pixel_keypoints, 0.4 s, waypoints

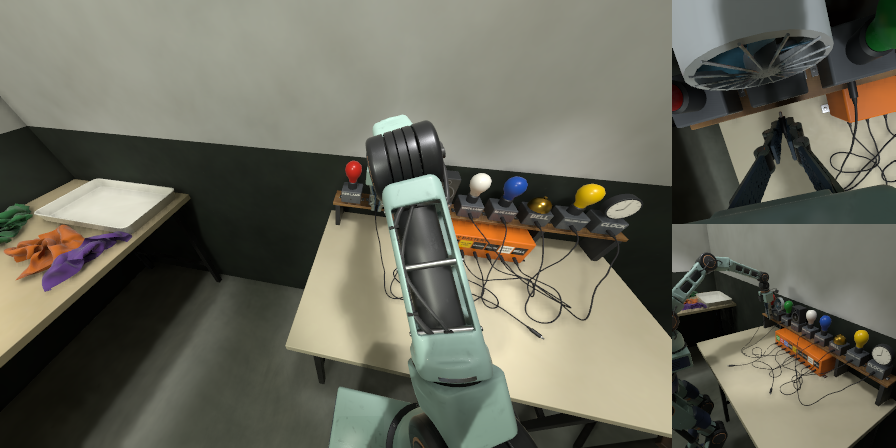R 154 -69 843, 4 61 79, 98 14 -15, 10. Base. Camera 1511, 0 -73 -69

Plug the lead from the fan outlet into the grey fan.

R543436507536471505542472508 B500500500
